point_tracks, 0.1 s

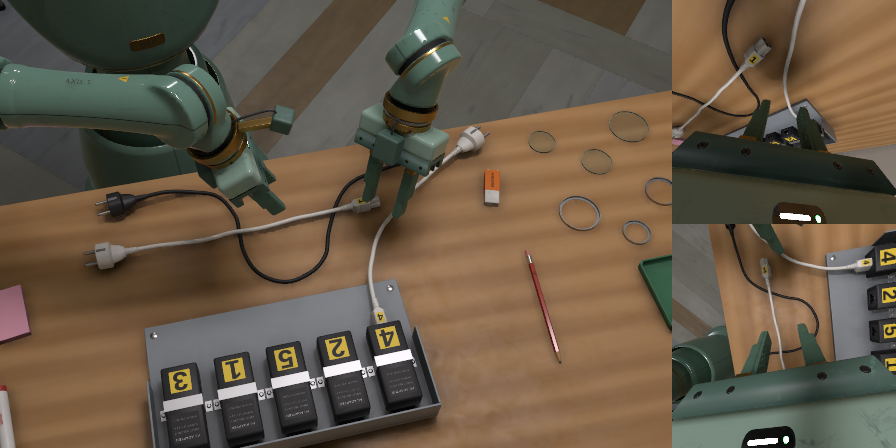R -87 -43 1023, 38 41 83, 30 79 -53, 38. L 67 -33 1066, -19 81 55, 81 45 -37, 38. Camera 1768, 2 -54 -84
0: (223.1, 145.5, 0.924)
1: (263.4, 173.7, 1.039)
2: (274.8, 207.8, 1.008)
10: (405.0, 121.4, 0.999)
11: (401.8, 208.2, 1.055)
12: (366.2, 189.6, 1.077)

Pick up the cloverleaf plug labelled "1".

0: (229.6, 145.1, 0.936)
1: (275.0, 171.4, 1.048)
2: (284.7, 205.6, 1.017)
10: (411.4, 115.3, 1.008)
11: (401.9, 199.6, 1.069)
12: (370.9, 177.0, 1.094)
